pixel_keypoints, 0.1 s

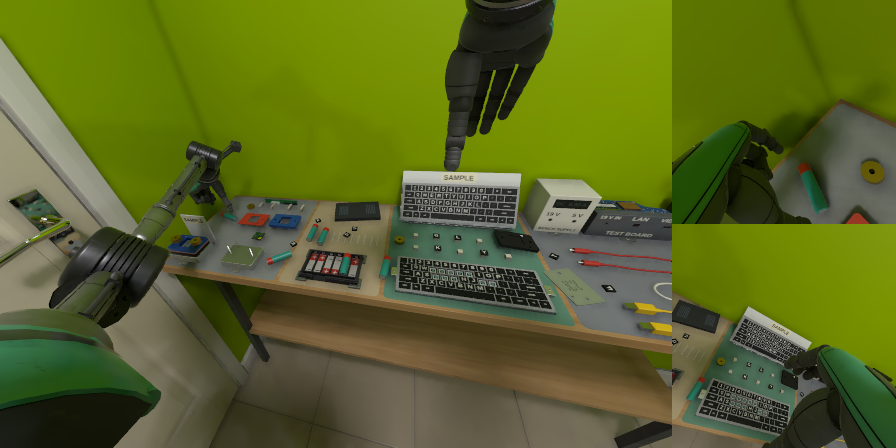R 149 -101 295, 9 79 60, 45 -57 68, 96, tips 15 -12 123, 21 106 124, 4 106 125, -13 107 122, -28 104 102. L -372 -61 775, 14 73 67, 85 27 -46, 54, tips 15 0 124, 15 -94 126, 6 -43 74, -10 -40 65, -22 -39 60. Base. Camera 449, -9 -79 -60

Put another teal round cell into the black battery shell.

R648181501t500500500i500500500 L367425509392476511380469505t500500500i500500499m500500500r500500500l500500500 B500500500
